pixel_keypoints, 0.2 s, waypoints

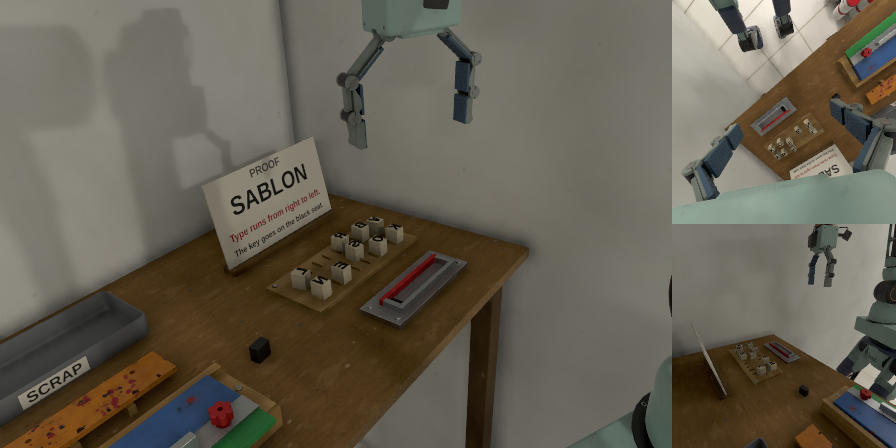R 93 -110 686, 7 89 46, -89 26 -37, 138. Base. Camera 1400, -7 -89 -46

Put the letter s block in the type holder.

B512500500
